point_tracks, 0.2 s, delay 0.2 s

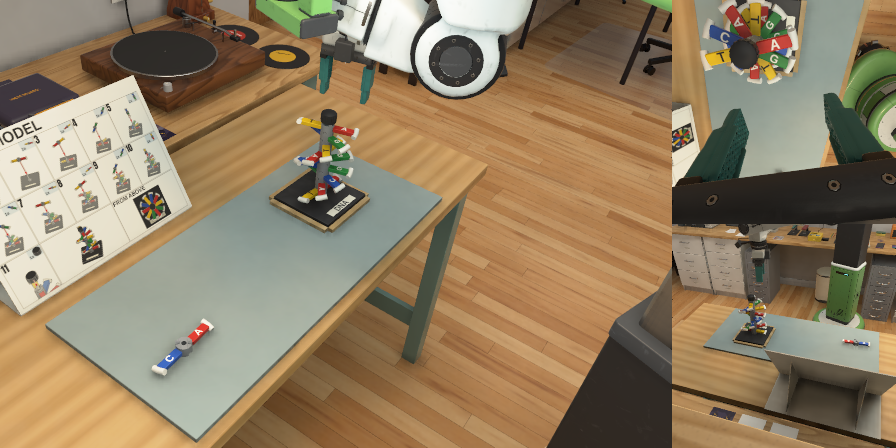R 17 -255 1228, -10 76 64, 94 28 -19, 70. Base. Camera 1683, 10 -77 -63
0: (351.1, 29.4, 1.152)
1: (321.6, 83.8, 1.237)
2: (366.3, 95.3, 1.220)
base: (0.000, 0.000, 0.000)

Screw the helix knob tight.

done
